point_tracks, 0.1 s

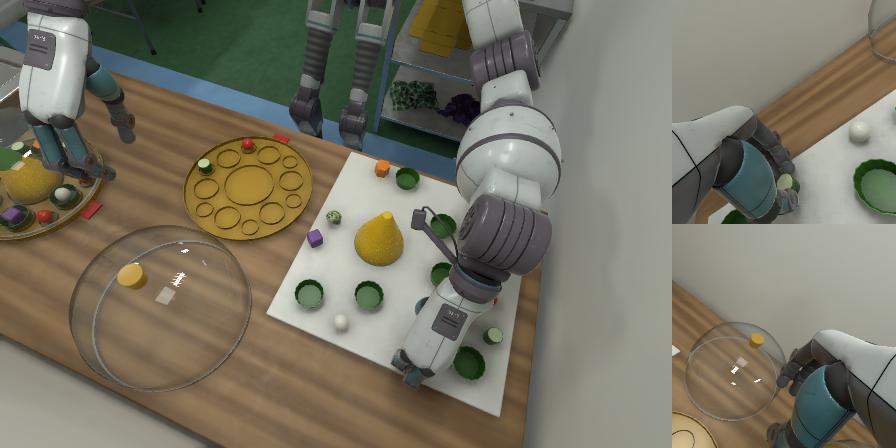R -326 -108 498, -3 50 87, -27 83 -49, 48, tips 21 24 153, 34 92 155, 9 92 154. L 126 203 564, -3 50 87, 44 -77 46, 19, tips 22 -36 153, 33 -75 155, 9 -75 154. Base. Camera 624, 3 -50 -87
0: (54.4, 77.1, 0.394)
1: (123.8, 132.4, 0.514)
2: (96.3, 166.5, 0.481)
3: (0.021, 0.024, 0.153)
4: (0.034, 0.092, 0.155)
5: (0.009, 0.092, 0.154)
10: (431.5, 330.3, 0.460)
11: (415.3, 335.8, 0.573)
12: (407.3, 357.7, 0.555)
13: (0.022, -0.036, 0.153)
14: (0.033, -0.075, 0.155)
15: (0.009, -0.075, 0.154)
base: (0.000, 0.000, 0.000)

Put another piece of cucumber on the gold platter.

0: (54.2, 76.9, 0.394)
1: (123.7, 132.2, 0.514)
2: (96.1, 166.3, 0.481)
3: (0.022, 0.024, 0.153)
4: (0.034, 0.092, 0.154)
5: (0.009, 0.092, 0.155)
10: (432.4, 329.0, 0.455)
11: (414.2, 339.3, 0.564)
12: (409.5, 352.3, 0.554)
13: (0.023, -0.046, 0.151)
14: (0.033, -0.071, 0.154)
15: (0.008, -0.071, 0.153)
